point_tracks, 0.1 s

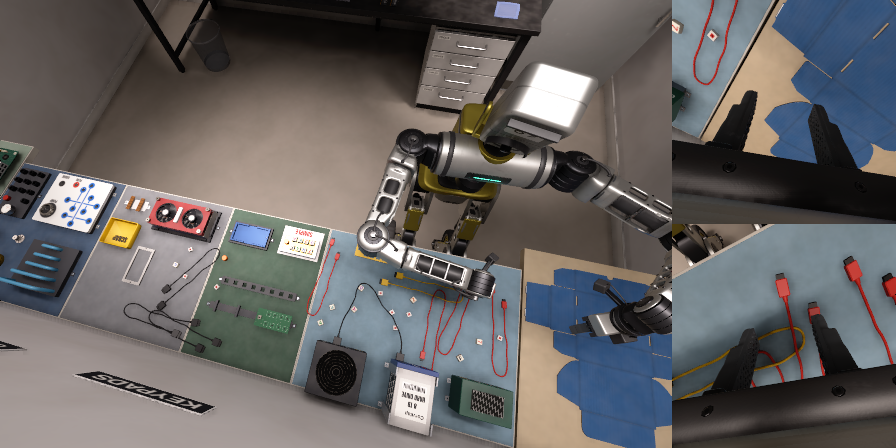R 412 186 975, 25 18 95, 88 37 -30, 52. L 654 271 807, 2 43 90, 99 -14 4, 51. Base. Camera 1935, -5 -34 -94
0: (472.4, 282.2, 0.861)
1: (454.2, 277.2, 0.986)
2: (477.2, 286.8, 0.965)
10: (622.9, 320.0, 0.698)
11: (598.3, 324.7, 0.808)
12: (572.3, 328.8, 0.805)
base: (0.000, 0.000, 0.000)

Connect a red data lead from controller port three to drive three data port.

0: (472.7, 282.8, 0.867)
1: (455.8, 277.2, 0.991)
2: (476.1, 285.6, 0.973)
10: (623.0, 319.8, 0.698)
11: (598.4, 324.6, 0.808)
12: (572.4, 328.8, 0.805)
